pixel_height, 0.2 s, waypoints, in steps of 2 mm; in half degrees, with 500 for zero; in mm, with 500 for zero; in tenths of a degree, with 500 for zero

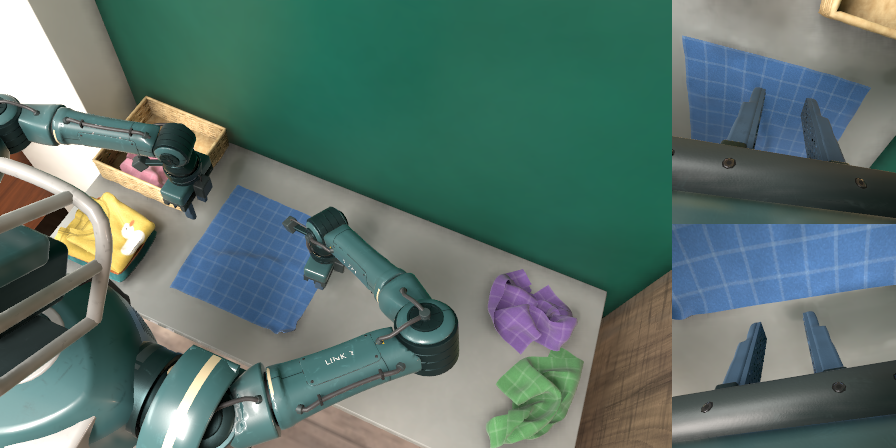R 24 1073 467, 0 100 -1, 37 1 93, 37. L -246 1001 589, 0 100 0, 38 0 92, 36. Base. Camera 1911, 4 88 48, 100 -5 0

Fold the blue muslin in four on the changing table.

R317273414500500500500 L205221423501500499500 B500500500
